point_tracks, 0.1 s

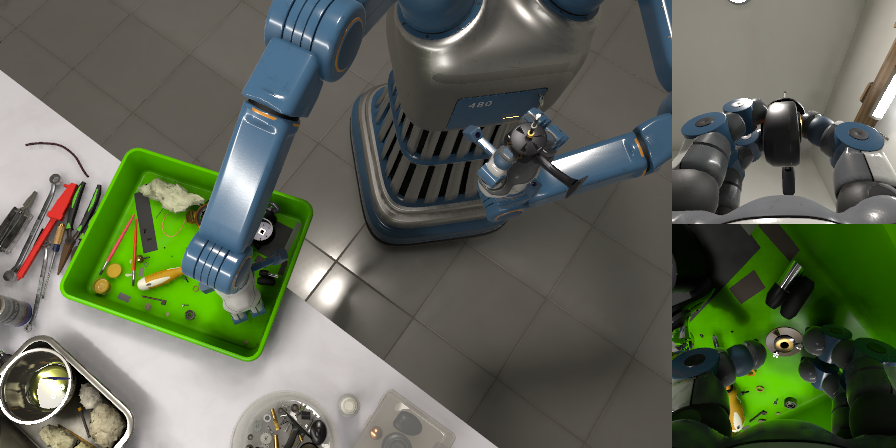R -162 104 888, -4 26 96, 36 90 -23, 27, tips 0 -26 108, 15 24 109, -15 24 110. L 230 -97 650, -19 -23 -95, -77 63 0, 22, tips 0 23 115, 15 -22 117, -15 -22 117. Camera 901, 0 -31 -95
0: (228.4, 272.3, 0.773)
1: (234.8, 271.5, 0.894)
2: (243.8, 297.4, 0.883)
3: (0.000, -0.026, 0.108)
4: (0.015, 0.024, 0.109)
5: (-0.015, 0.024, 0.110)
10: (509.0, 175.3, 0.765)
11: (507.8, 155.5, 0.650)
12: (534.4, 133.7, 0.650)
13: (0.000, 0.023, 0.115)
14: (0.015, -0.022, 0.117)
15: (-0.015, -0.022, 0.117)

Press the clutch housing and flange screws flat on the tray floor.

0: (227.3, 270.6, 0.764)
1: (234.8, 272.5, 0.884)
2: (242.0, 293.5, 0.876)
3: (0.000, -0.021, 0.108)
4: (0.015, 0.019, 0.109)
5: (-0.015, 0.019, 0.110)
10: (509.2, 175.1, 0.764)
11: (512.7, 151.3, 0.650)
12: (529.8, 137.3, 0.650)
13: (0.000, 0.007, 0.106)
14: (0.008, -0.010, 0.111)
15: (-0.006, -0.009, 0.110)
